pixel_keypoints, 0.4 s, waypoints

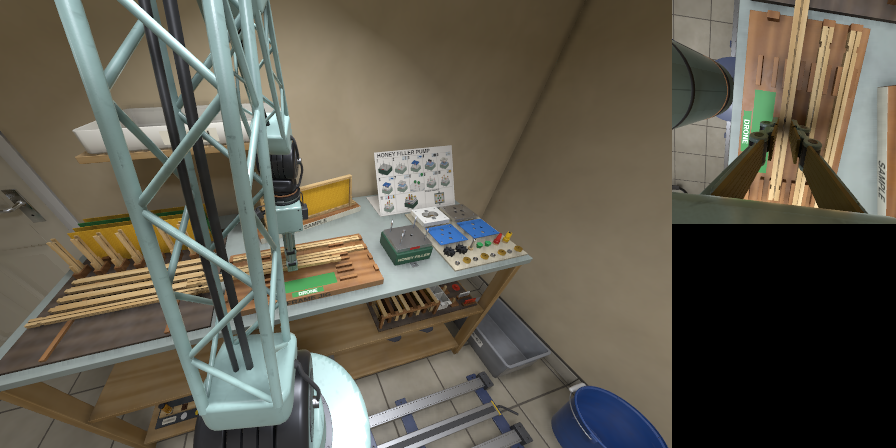R -144 122 729, -3 80 60, -26 -58 77, 21. Base. Head -106 37. Camera 629, 0 -80 -60

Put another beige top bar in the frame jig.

R478505535482552538479543526
